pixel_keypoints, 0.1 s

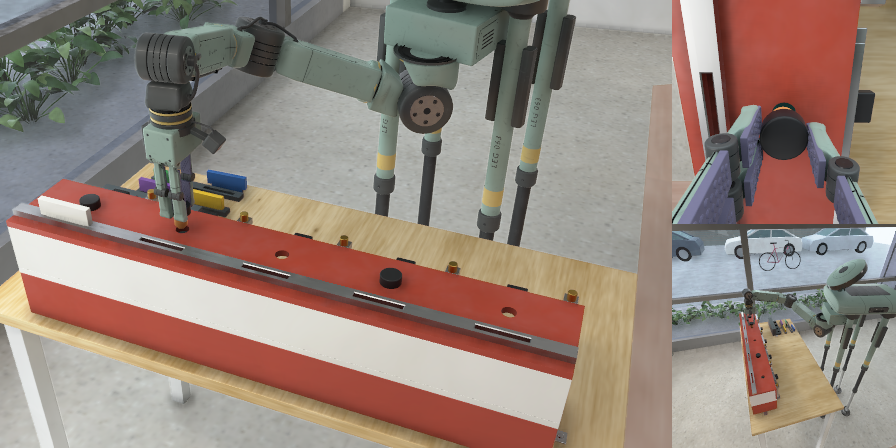R -252 -35 1218, -3 83 56, 36 -52 78, 32. Base. Camera 1679, 2 -83 -56

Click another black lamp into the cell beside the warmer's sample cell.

R339385509339491513353471506 B500500500
